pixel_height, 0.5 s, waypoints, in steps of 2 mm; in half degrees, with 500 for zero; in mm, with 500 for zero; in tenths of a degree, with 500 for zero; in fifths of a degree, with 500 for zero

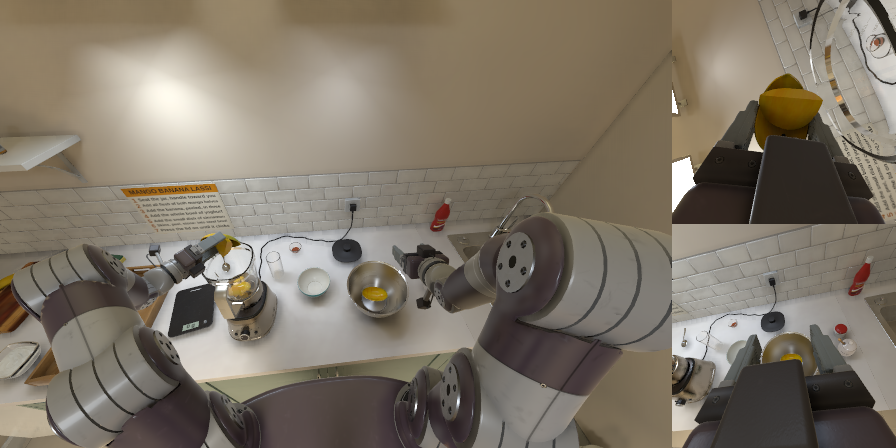R 212 498 421, -9 47 88, 99 1 10, 71. L -374 529 477, 50 12 86, -49 86 17, 72. Base. Head -6 43. Camera 1871, 0 68 73, 100 0 0

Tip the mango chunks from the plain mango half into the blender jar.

R408249687500500500500 L218244668526504533497 E500500
